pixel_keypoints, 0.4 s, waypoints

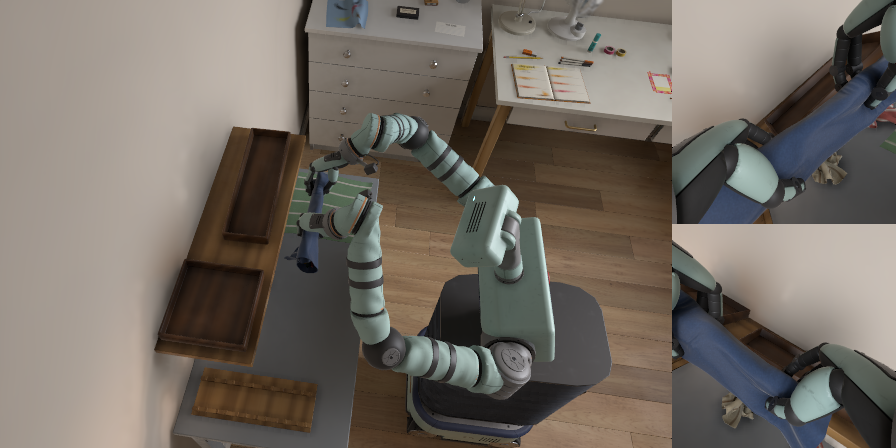R -43 -76 1198, -22 80 56, -98 -19 -11, 7, tips 14 31 104, 18 57 104, 0 44 108. L -55 22 1136, -8 40 91, 97 24 -2, 8, tips 14 -25 104, 17 -50 103, 1 -41 107. Base. Camera 2111, 4 -55 -83

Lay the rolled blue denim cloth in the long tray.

R492383494486450494477447495t500511495i500500500m503488494 L477477493478512494470509494t501489497i500502499m502507496 B500500500
